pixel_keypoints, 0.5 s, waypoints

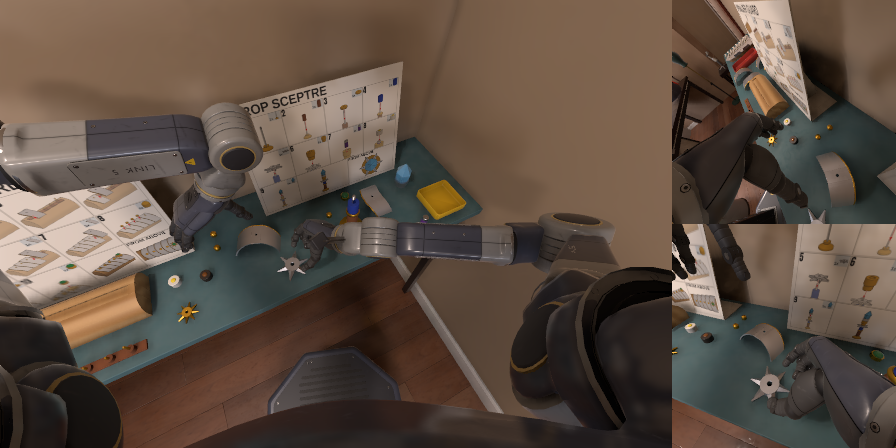R -87 73 635, -50 65 57, -43 -76 49, 35, tips 15 12 125, 15 81 126, 7 43 74, -10 40 66, -21 39 59. L -235 0 528, 6 43 90, 95 -30 8, 96, tips 15 12 123, 21 -106 124, 4 -106 125, -13 -107 122, -28 -104 102. Base. Camera 1420, 0 -53 -85

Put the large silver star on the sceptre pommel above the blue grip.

R479511536461573530452541534t500500500i500500500m500500500r500500500l500500500 L347450500410486500353512500 B500500500
